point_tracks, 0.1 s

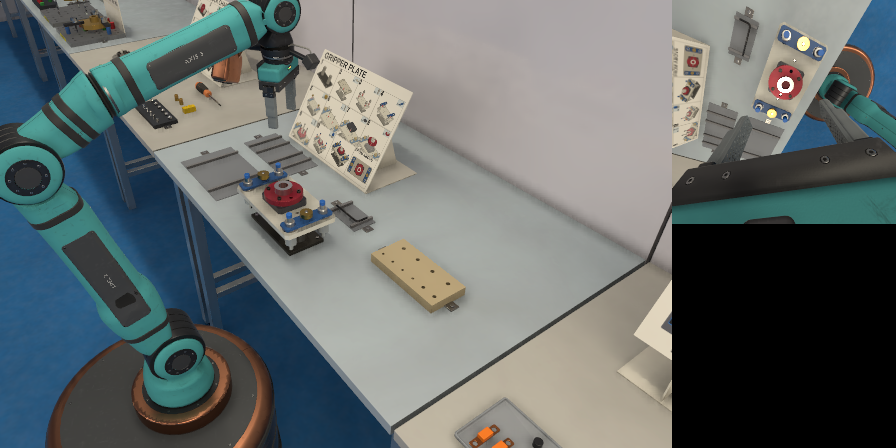R -119 -246 1219, 1 80 59, -32 57 -76, 90. Base. Camera 1700, -1 -80 -59
0: (277.3, 59.1, 1.147)
1: (290.8, 102.3, 1.261)
2: (271.2, 122.8, 1.177)
base: (0.000, 0.000, 0.000)

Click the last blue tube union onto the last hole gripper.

0: (281.4, 60.6, 1.144)
1: (295.2, 103.9, 1.257)
2: (274.2, 124.3, 1.174)
